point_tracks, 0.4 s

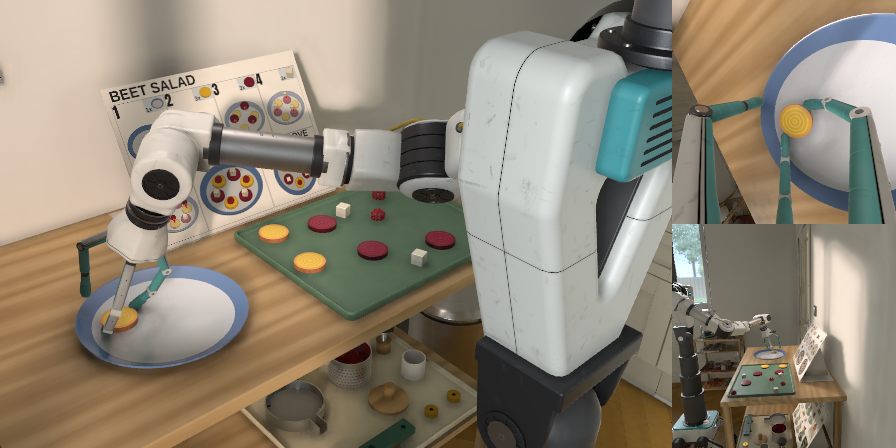R -345 128 1098, -43 69 58, 82 57 -7, 67, tips 0 -42 199, 32 21 199, -33 21 199. Base. Camera 686, 2 -87 -49
0: (129.3, 254.8, 1.028)
1: (85.6, 290.3, 1.101)
2: (131.0, 323.7, 1.095)
3: (0.000, -0.042, 0.199)
4: (0.032, 0.021, 0.199)
5: (-0.033, 0.021, 0.199)
base: (0.000, 0.000, 0.000)

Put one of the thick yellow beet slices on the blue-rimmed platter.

0: (139.6, 229.0, 1.016)
1: (91.4, 264.2, 1.089)
2: (143.9, 302.0, 1.083)
3: (0.000, -0.045, 0.199)
4: (0.039, 0.024, 0.200)
5: (-0.039, 0.025, 0.200)
